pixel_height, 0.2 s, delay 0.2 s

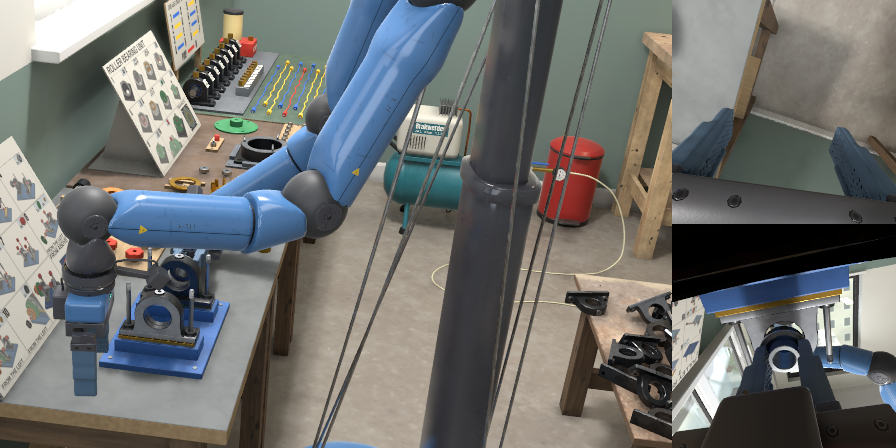R -206 757 1449, -8 0 -100, 100 0 -8, 28. L -269 702 1024, 0 100 0, 9 0 -100, 94. Base. Camera 832, 4 41 91, 100 -9 0

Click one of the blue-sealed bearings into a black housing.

R185263075500500500472 L091364130 B500500500
